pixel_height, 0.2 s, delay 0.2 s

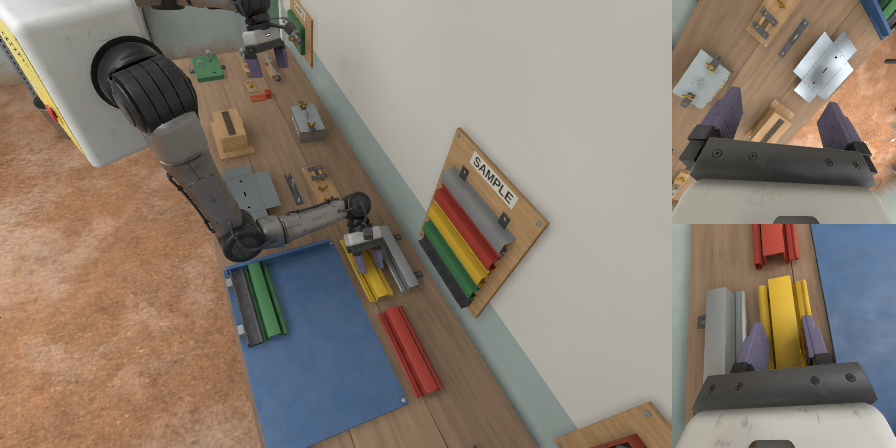R 142 887 576, 29 59 -75, -93 -1 -36, 42. L -162 579 1045, 23 92 -32, -62 -11 -78, 94. Base. Camera 920, 4 77 63, 100 -5 0

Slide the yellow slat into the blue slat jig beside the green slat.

R370265033500500500458 L269067341 B500500500
